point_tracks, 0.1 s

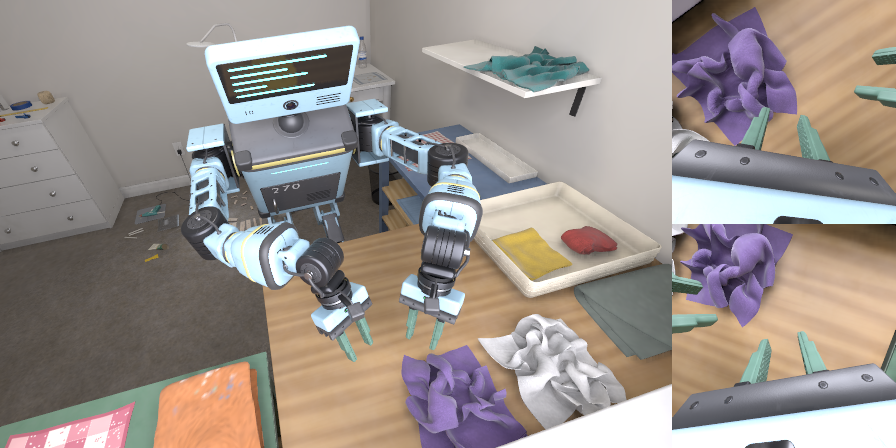R 48 251 691, 37 87 33, -71 49 -50, 38. L 178 233 697, -9 92 38, -84 -27 47, 40. Base. Camera 1488, -8 -77 -63
0: (336.7, 298.9, 0.651)
1: (367.7, 336.2, 0.705)
2: (348.4, 355.4, 0.676)
10: (432.6, 286.7, 0.651)
11: (407.3, 329.9, 0.711)
12: (435.2, 342.4, 0.683)
base: (0.000, 0.000, 0.000)

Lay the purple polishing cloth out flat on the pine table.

0: (337.9, 298.6, 0.652)
1: (368.6, 335.9, 0.706)
2: (349.4, 355.0, 0.676)
10: (433.9, 286.6, 0.652)
11: (408.4, 329.8, 0.711)
12: (436.3, 342.3, 0.683)
base: (0.000, 0.021, 0.000)
